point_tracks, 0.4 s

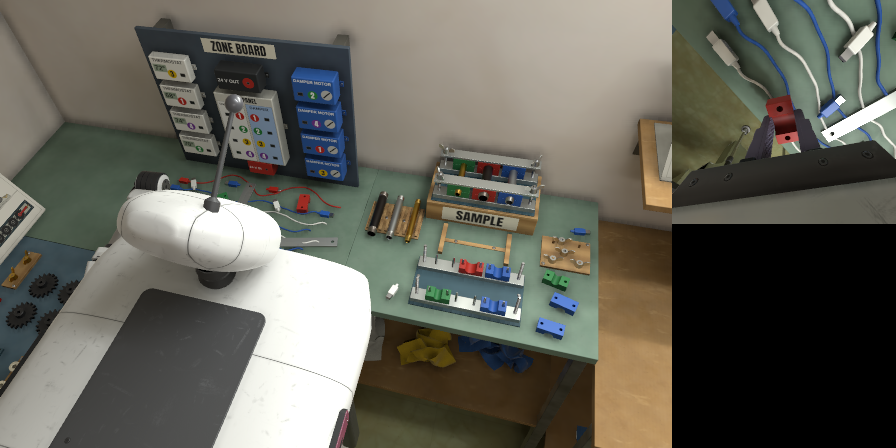R -424 50 1483, 7 64 76, 62 -63 47, 29. Base. Camera 2034, -8 -64 -76
0: (165.1, 212.5, 1.391)
1: (172.0, 247.3, 1.471)
2: (185.7, 235.6, 1.494)
base: (0.000, 0.000, 0.000)

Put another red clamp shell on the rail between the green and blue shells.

0: (197.3, 211.5, 1.346)
1: (206.8, 244.0, 1.433)
2: (212.1, 238.8, 1.443)
